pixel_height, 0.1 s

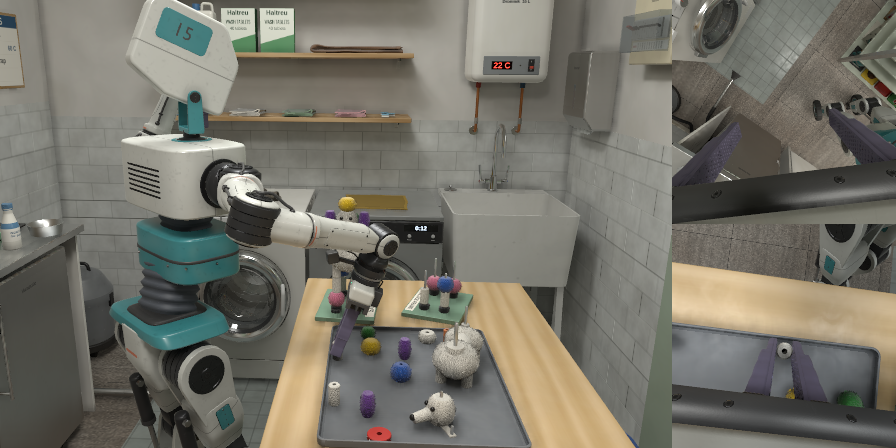R 7 587 1176, -34 94 2, 7 0 100, 21. L -484 183 2041, 0 100 0, 68 0 -73, 128. Base. Camera 621, 0 25 97, 100 -1 0

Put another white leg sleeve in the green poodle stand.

R337343040500500500490 B500500500
